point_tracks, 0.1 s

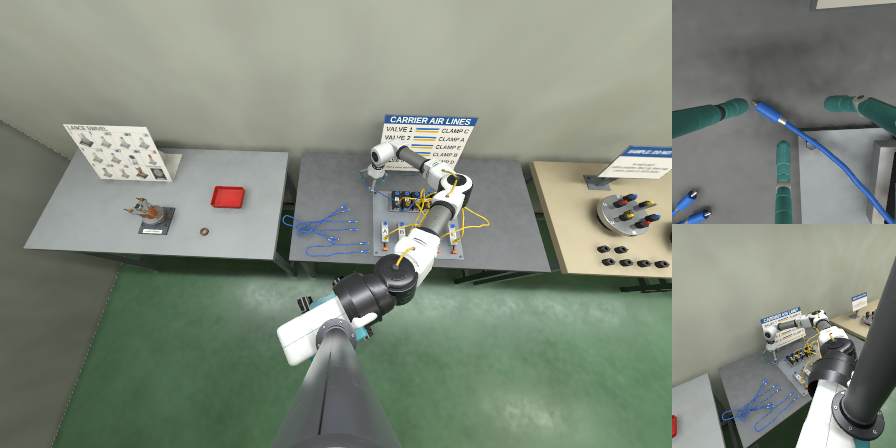R 192 -205 1262, -2 34 94, 81 56 -18, 66, tips 0 -47 200, 45 26 200, -18 10 199. Base. Head -28 69. Camera 1138, 0 -36 -93
0: (373.6, 174.1, 1.149)
1: (363.2, 181.8, 1.270)
2: (376.2, 190.1, 1.254)
3: (0.000, -0.047, 0.200)
4: (0.045, 0.026, 0.200)
5: (-0.018, 0.010, 0.199)
base: (0.000, 0.000, 0.000)
head: (-0.482, 1.200)

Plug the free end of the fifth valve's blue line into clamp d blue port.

0: (373.6, 174.2, 1.149)
1: (363.3, 181.8, 1.269)
2: (376.1, 190.0, 1.254)
3: (0.000, -0.047, 0.199)
4: (0.040, 0.023, 0.200)
